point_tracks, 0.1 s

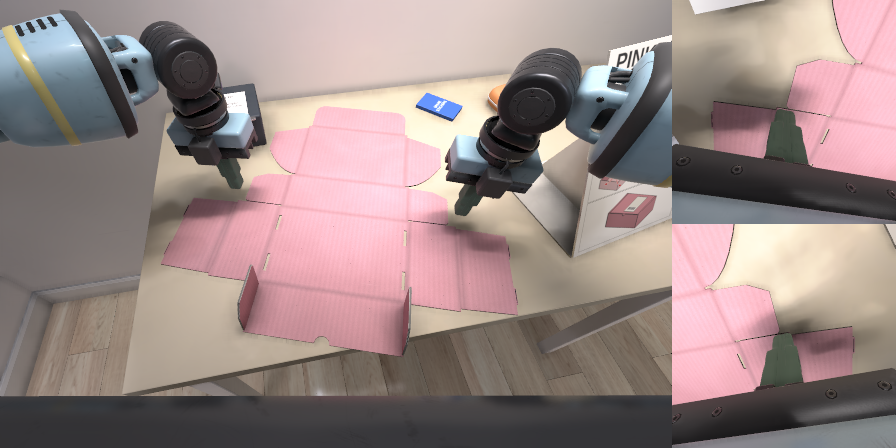R 205 -28 532, -8 56 82, 99 17 -2, 0. L -173 -75 563, 8 58 81, 99 8 -15, 0. Base. Head 0 56. Camera 1275, 0 -56 -83
0: (498.4, 150.6, 0.433)
1: (455.8, 204.6, 0.532)
2: (468.1, 206.6, 0.531)
10: (206.5, 120.7, 0.466)
11: (239.6, 179.5, 0.562)
12: (228.7, 178.8, 0.565)
base: (0.000, 0.000, 0.000)
head: (-0.001, 0.976)

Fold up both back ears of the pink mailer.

0: (493.5, 152.0, 0.463)
1: (454.7, 202.6, 0.562)
2: (466.4, 204.5, 0.562)
10: (213.1, 124.1, 0.497)
11: (243.0, 178.6, 0.594)
12: (232.6, 177.9, 0.597)
head: (0.001, 0.977)
